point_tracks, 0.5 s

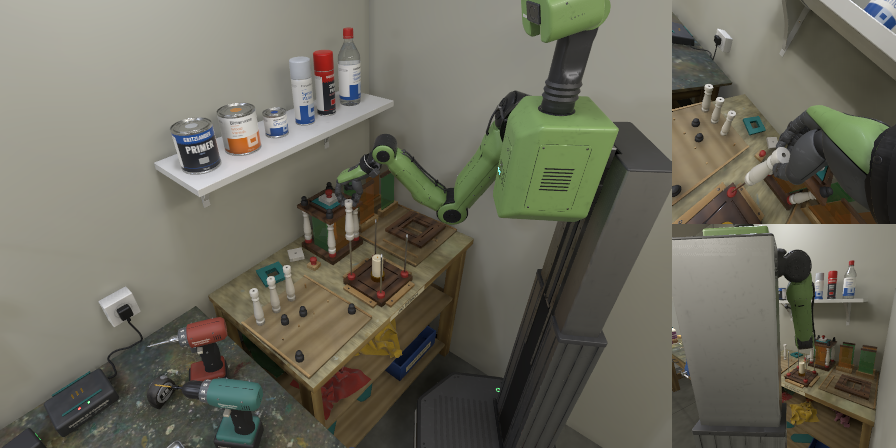R 42 -70 1314, 3 81 59, -92 -21 32, 18, tips 15 30 124, 24 64 126, 5 62 125, -10 37 59. Base. Camera 1067, -5 -81 -58
0: (347.8, 167.6, 1.243)
1: (353.7, 202.2, 1.308)
2: (342.6, 199.9, 1.320)
3: (0.015, 0.030, 0.124)
4: (0.024, 0.064, 0.126)
5: (0.005, 0.062, 0.125)
6: (-0.010, 0.037, 0.059)
base: (0.000, 0.000, 0.000)

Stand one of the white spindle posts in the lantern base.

0: (348.3, 173.5, 1.254)
1: (352.0, 207.0, 1.322)
2: (345.2, 205.6, 1.329)
3: (0.017, 0.047, 0.119)
4: (0.022, 0.054, 0.122)
5: (0.006, 0.055, 0.122)
